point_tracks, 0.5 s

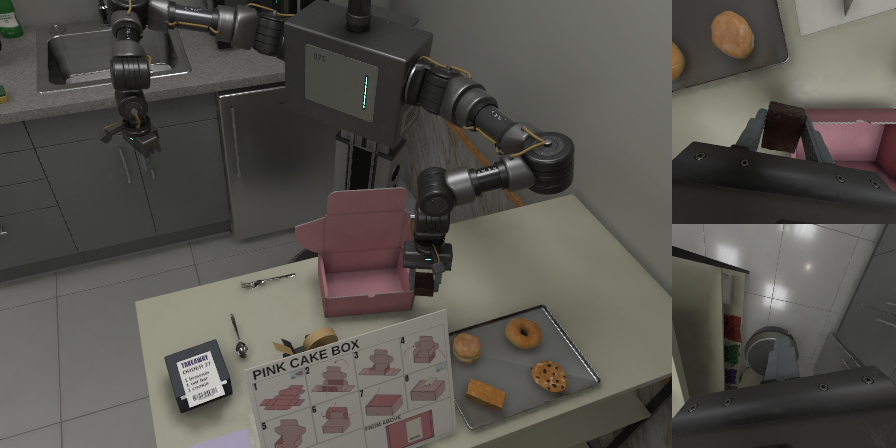R -520 -160 1551, -4 69 72, -71 -52 46, 0. L 214 149 1366, 2 79 62, -99 -6 10, 48. Base. Camera 1194, 5 -70 -71
0: (137.7, 129.6, 1.465)
1: (148.8, 166.7, 1.547)
2: (144.7, 163.3, 1.556)
10: (427.3, 246.9, 1.292)
11: (409.0, 283.4, 1.370)
12: (437.1, 285.3, 1.363)
base: (0.000, 0.000, 0.000)

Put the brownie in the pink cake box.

0: (137.9, 129.3, 1.465)
1: (149.0, 166.5, 1.547)
2: (144.9, 163.0, 1.556)
10: (395.3, 227.2, 1.329)
11: (377.1, 261.4, 1.410)
12: (402.1, 259.4, 1.418)
